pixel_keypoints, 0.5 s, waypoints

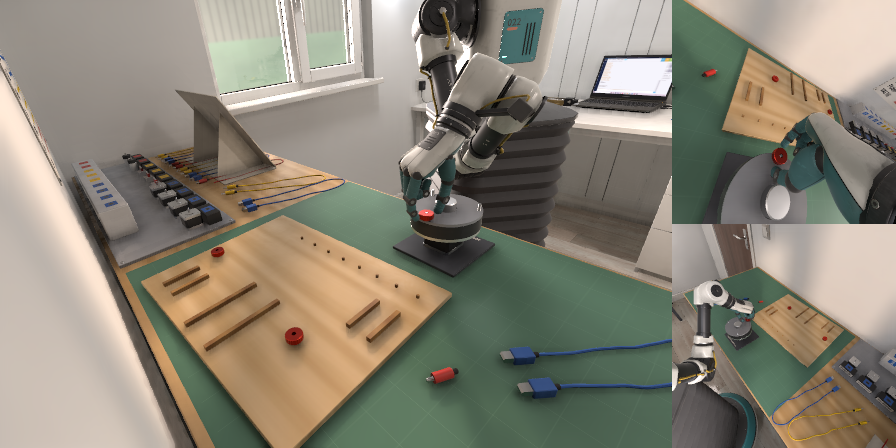R 159 -23 600, 9 87 48, -92 26 -29, 19, tips 14 23 124, 15 71 125, 6 44 70, -10 40 62, -21 39 56. Base. Camera 387, -9 -87 -48

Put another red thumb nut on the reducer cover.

R581354445590457456569468445t501497500i500502500m500500504r500500503l500500503 B500500500
